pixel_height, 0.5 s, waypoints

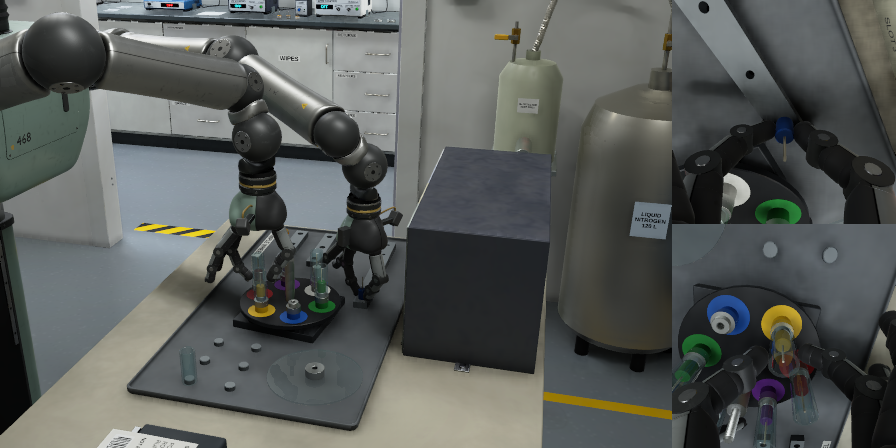R -126 562 1141, -2 100 0, -99 -2 11, 22, tips 0 -21 145, 23 78 145, 0 19 146, -23 77 145. L 49 635 1219, 0 100 0, 65 0 -76, 12, tips 0 16 145, 23 -99 133, 0 -13 147, -23 -103 129. Base. Camera 670, 0 38 92, 100 0 0

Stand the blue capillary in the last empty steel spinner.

R249258141500500500517t500491500i500520488m500509500r500524485 L361281049500500500488t500491496i500510507m500515494r500511509 B500500500
